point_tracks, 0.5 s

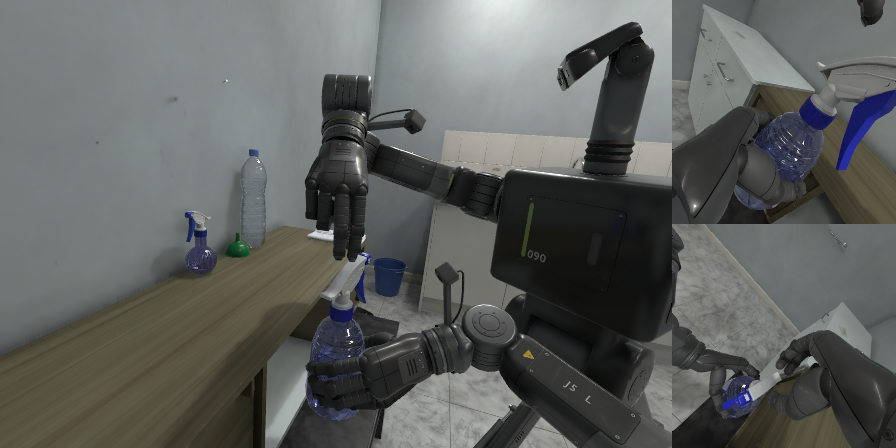R 13 28 432, -7 97 25, -4 25 -97, 30, tips 15 24 124, 24 70 125, 6 69 125, -10 40 66, -21 39 60. L -6 197 481, -79 19 58, 56 -16 81, 66, tips 16 -7 124, 20 -87 125, 3 -89 125, -13 -92 122, -28 -90 109. Camera 385, 7 -97 -24
0: (352.6, 152.5, 0.402)
1: (345.2, 238.6, 0.456)
2: (344.9, 250.2, 0.407)
3: (0.015, 0.024, 0.124)
4: (0.024, 0.070, 0.125)
5: (0.006, 0.069, 0.125)
6: (-0.010, 0.040, 0.066)
7: (-0.021, 0.039, 0.060)
10: (405.0, 360.6, 0.410)
11: (346.6, 342.4, 0.515)
12: (313.4, 371.0, 0.446)
13: (0.016, -0.007, 0.124)
14: (0.020, -0.087, 0.125)
15: (0.003, -0.089, 0.125)
16: (-0.013, -0.092, 0.122)
17: (-0.028, -0.090, 0.109)

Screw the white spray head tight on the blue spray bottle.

0: (351.7, 170.7, 0.407)
1: (330.9, 254.9, 0.453)
2: (358.8, 265.9, 0.419)
3: (0.015, 0.024, 0.125)
6: (-0.010, 0.041, 0.066)
7: (-0.021, 0.039, 0.059)
10: (405.5, 360.8, 0.410)
11: (344.4, 344.7, 0.509)
12: (316.9, 368.5, 0.451)
13: (0.018, -0.051, 0.114)
14: (0.020, -0.062, 0.122)
15: (0.004, -0.075, 0.123)
16: (-0.013, -0.087, 0.122)
17: (-0.027, -0.089, 0.109)
